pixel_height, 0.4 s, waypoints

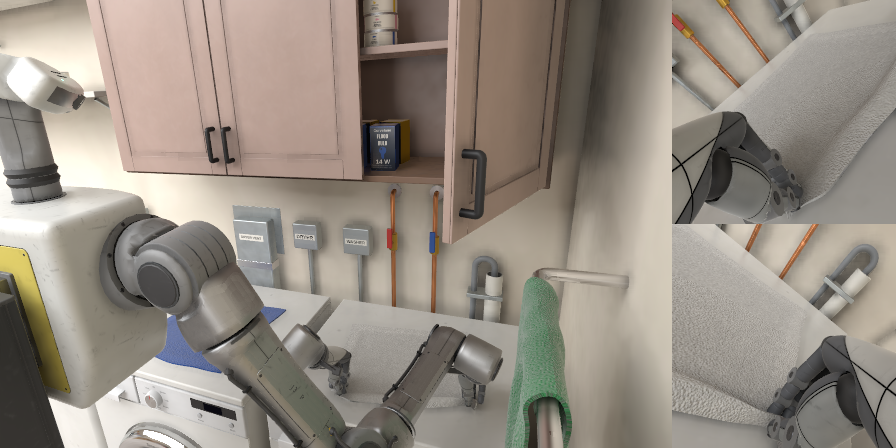R 279 735 822, 2 100 5, 32 -6 95, 0, tips 17 41 133, 24 56 135, 8 57 135, -11 51 132. L -29 735 877, 3 100 5, -52 6 -85, 0, tips 17 -44 135, 25 -51 135, 9 -58 136, -11 -51 132. Camera 754, -2 32 95, 100 5 0

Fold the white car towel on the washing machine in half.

R468399013500500500500t505537481i495477489m498485493r500500500 L339384028500500500527t496521500i500476501m497486499r500476500
